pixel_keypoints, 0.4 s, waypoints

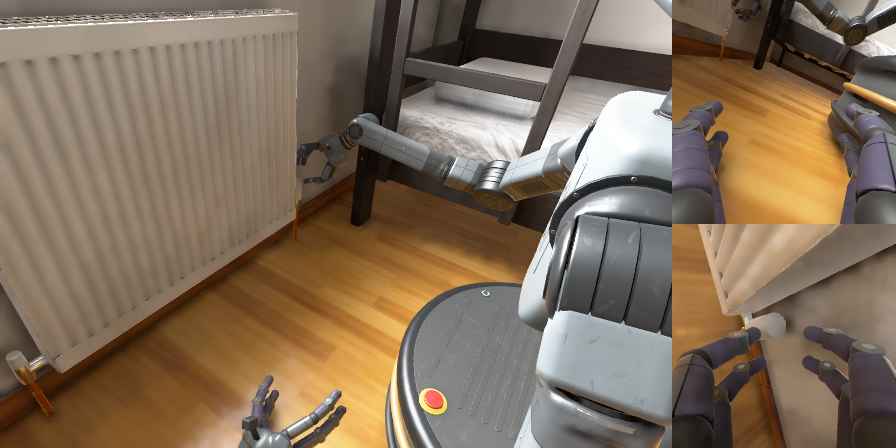R -105 -185 1305, -75 45 49, -46 -88 10, 53, tips 22 -38 175, 22 34 175, -22 34 175, -22 -34 175. L -73 376 815, 44 -41 80, 87 -4 -50, 151, tips 22 88 176, 22 -88 176, -22 -88 176, -22 88 176. Camera 862, 7 -83 -56

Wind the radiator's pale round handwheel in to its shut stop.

R487406539469450525454422516t500497501i500506501m500506501r500494501 L434828500
